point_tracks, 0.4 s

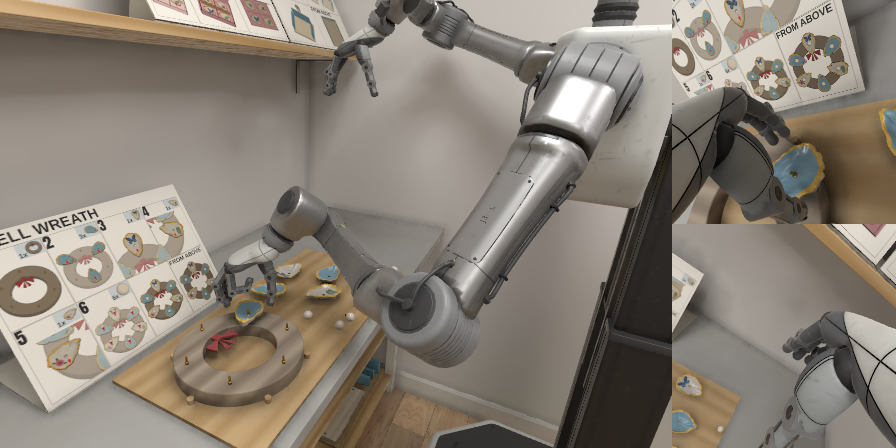R 35 -326 947, -3 94 35, -87 -19 45, 104, tips 9 -10 133, 25 112 135, 7 113 135, -11 113 131. L -185 158 823, -4 94 34, 100 2 6, 73, tips 11 -6 134, 26 -96 136, 7 -95 135, -11 -43 71. Base. Camera 1336, 3 -94 -35
0: (351.2, 35.1, 0.905)
1: (372.4, 90.5, 0.919)
2: (327.3, 88.6, 0.975)
3: (0.009, -0.010, 0.133)
4: (0.025, 0.112, 0.135)
5: (0.007, 0.113, 0.135)
6: (-0.011, 0.113, 0.131)
10: (245.4, 245.5, 0.782)
11: (270.0, 297.6, 0.826)
12: (225.6, 297.4, 0.820)
13: (0.011, -0.006, 0.134)
14: (0.026, -0.096, 0.136)
15: (0.007, -0.095, 0.135)
16: (-0.011, -0.043, 0.071)
base: (0.000, 0.000, 0.000)

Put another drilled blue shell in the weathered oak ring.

0: (351.3, 35.1, 0.905)
1: (372.4, 90.5, 0.919)
2: (327.4, 88.6, 0.975)
10: (269.6, 224.1, 0.824)
11: (292.0, 275.8, 0.862)
12: (250.4, 273.5, 0.867)
16: (-0.011, -0.044, 0.071)
